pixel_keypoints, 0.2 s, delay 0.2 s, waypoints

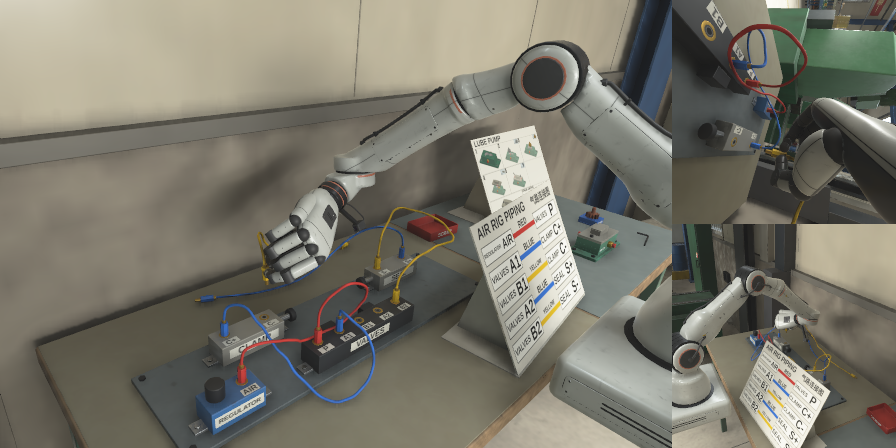R -139 93 908, -84 53 4, 21 41 -89, 0, tips 25 45 156, 27 73 158, 7 57 91, -14 59 85, -30 57 77. Base. Camera 627, 5 -91 -42

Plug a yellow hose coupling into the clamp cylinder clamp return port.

R479538512426582510427589510t501515494i503486491m500501501r500499500l500500500 B500499500
